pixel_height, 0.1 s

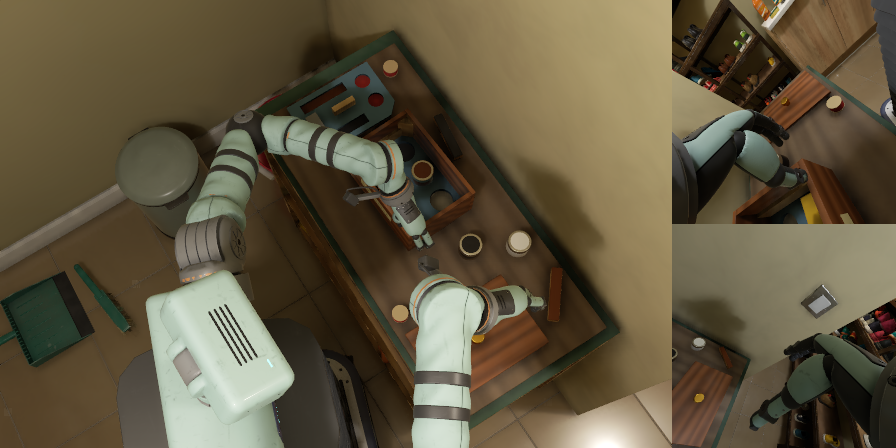R 149 1145 244, 0 100 0, 97 0 23, 81, tips 13 -10 103, 18 89 104, 3 90 105. L 26 1477 471, 1 100 1, -64 0 77, 46, tips 13 -10 105, 18 -69 105, 3 -69 106. Base. Camera 1615, -8 95 32, 100 8 0

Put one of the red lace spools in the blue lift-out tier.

R499309470500500500500 L405263137499508501501t500501500i500500500m500500500
